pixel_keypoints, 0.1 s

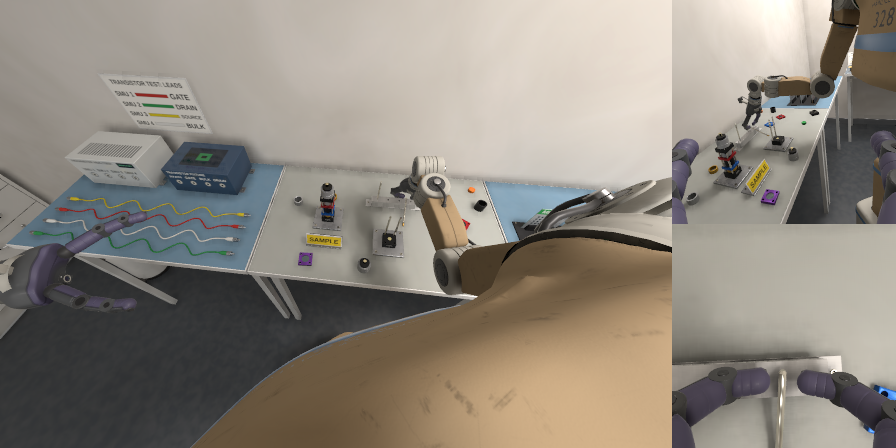R 256 -95 810, 8 20 98, 98 16 -11, 18, tips 0 -18 130, 0 17 130. L -318 51 348, 96 -19 22, 28 85 -46, 126, tips 0 75 146, 0 -74 147. Base. Camera 646, 0 -58 -81

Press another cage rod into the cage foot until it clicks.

R577444510562460510576464508t500499500i500500499 L199576500 B500500500
